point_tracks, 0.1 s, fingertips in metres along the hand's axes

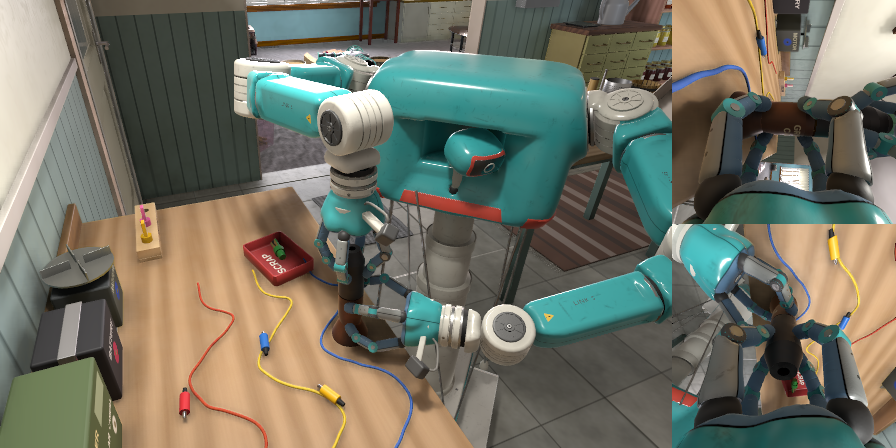R 22 62 634, 0 85 52, -94 -18 28, 30, tips 0 -22 122, 21 0 122, 0 21 122, -22 0 122. L 31 129 672, -95 -11 29, -26 -24 -94, 43, tips 0 29 122, 27 0 123, 0 -28 123, -32 0 122. Base. Camera 521, 1 -85 -53
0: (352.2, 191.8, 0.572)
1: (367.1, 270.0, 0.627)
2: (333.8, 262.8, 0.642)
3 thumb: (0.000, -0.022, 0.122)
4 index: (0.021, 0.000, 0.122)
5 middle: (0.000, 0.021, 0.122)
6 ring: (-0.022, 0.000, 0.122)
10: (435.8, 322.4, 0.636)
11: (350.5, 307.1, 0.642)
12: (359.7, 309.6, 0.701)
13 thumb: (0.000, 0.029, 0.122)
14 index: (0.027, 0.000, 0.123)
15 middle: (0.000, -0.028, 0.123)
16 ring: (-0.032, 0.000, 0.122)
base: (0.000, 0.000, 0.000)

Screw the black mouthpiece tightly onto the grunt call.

0: (352.2, 191.5, 0.571)
1: (360.4, 271.1, 0.625)
2: (339.9, 261.3, 0.644)
3 thumb: (0.000, -0.021, 0.122)
5 middle: (0.000, 0.020, 0.122)
6 ring: (-0.021, 0.000, 0.122)
10: (435.8, 323.2, 0.637)
11: (351.7, 308.8, 0.649)
12: (358.8, 310.5, 0.695)
13 thumb: (0.001, 0.001, 0.107)
14 index: (-0.016, -0.008, 0.090)
15 middle: (0.007, 0.018, 0.084)
16 ring: (0.009, -0.010, 0.096)
